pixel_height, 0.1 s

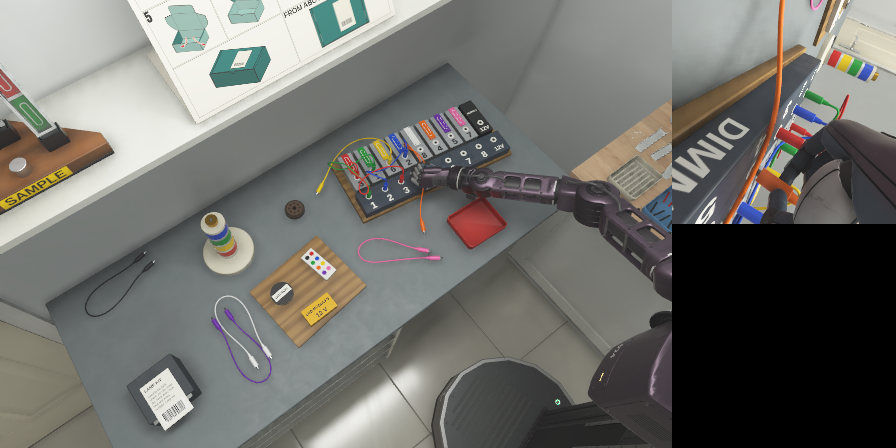R 205 1187 729, -39 37 84, -89 5 -44, 0, tips 17 30 90, 15 47 92, 5 37 53, -8 36 47, -18 35 43. Base. Camera 1261, -2 91 42, 100 2 0

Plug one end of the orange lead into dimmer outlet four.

R416167067500500500500t502523483i506477479r500500501l500500500 B500500500
